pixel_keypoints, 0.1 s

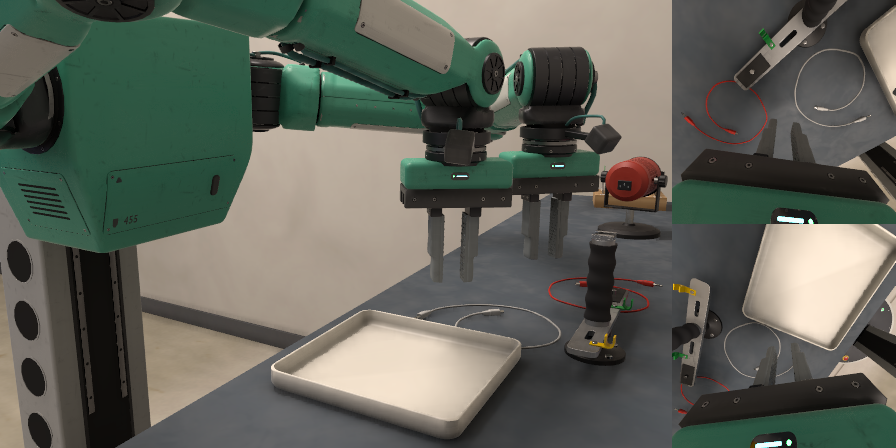R 127 50 672, 1 98 22, -100 1 -2, 22. L 261 30 770, 2 98 21, -99 4 -13, 22. Base. Camera 274, -1 -98 -21

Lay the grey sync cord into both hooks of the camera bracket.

R623423510637584505599582516 L709410483688556484720553482 B500500500
